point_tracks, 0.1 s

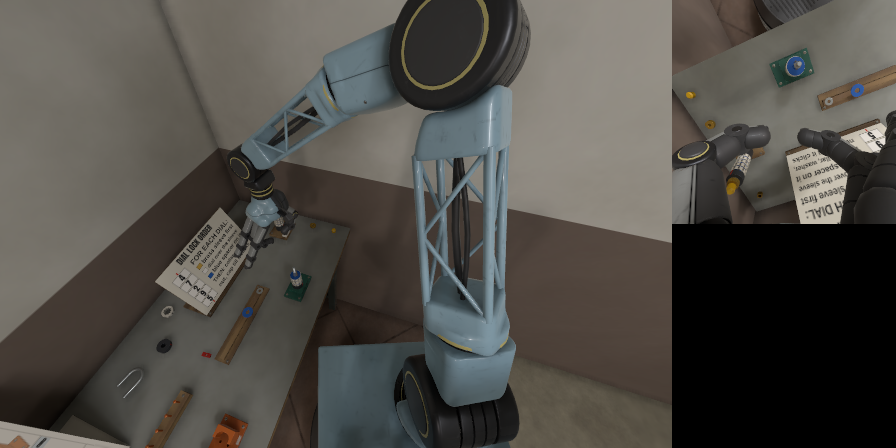R -183 42 788, 6 70 71, -68 55 -48, 31, tips 0 -28 158, 30 124 157, 0 26 160, -30 123 159. Base. Camera 819, 0 -65 -76
0: (267.5, 207.9, 0.702)
1: (283.4, 231.7, 0.800)
2: (270.4, 241.0, 0.775)
3: (0.000, -0.028, 0.158)
4: (0.030, 0.124, 0.157)
5: (0.000, 0.026, 0.160)
6: (-0.030, 0.123, 0.159)
base: (0.000, 0.000, 0.000)

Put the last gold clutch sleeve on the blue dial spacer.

0: (265.3, 200.8, 0.720)
1: (281.0, 228.5, 0.808)
2: (265.1, 232.6, 0.795)
6: (-0.030, 0.126, 0.156)
